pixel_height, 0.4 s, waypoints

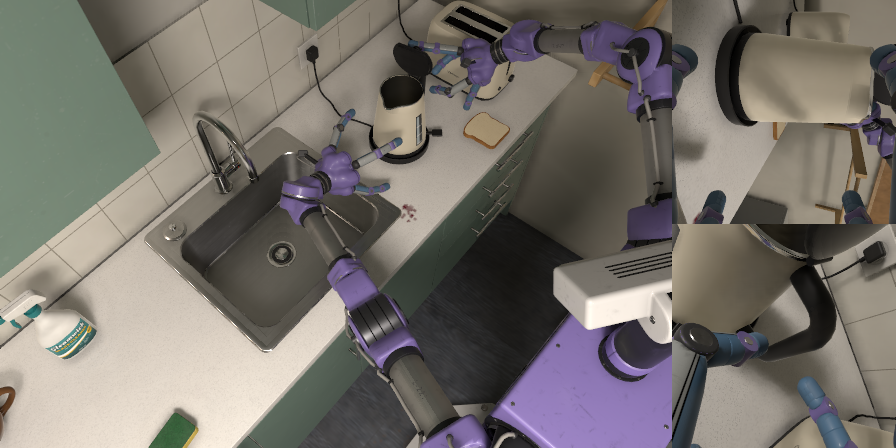R 215 1105 1142, -77 61 18, 18 -6 98, 48, tips 0 -34 179, 144 0 159, 0 33 179, -144 0 159. L 12 1136 916, 64 28 72, -39 -68 62, 195, tips 0 110 179, 110 0 179, 0 -110 179, -110 0 179. Camera 1262, -6 85 52, 100 7 0

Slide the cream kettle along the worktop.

R424079143502499499501t500500500i503500498m500500500r497500498 L367150127499500500500m500500500r500500500
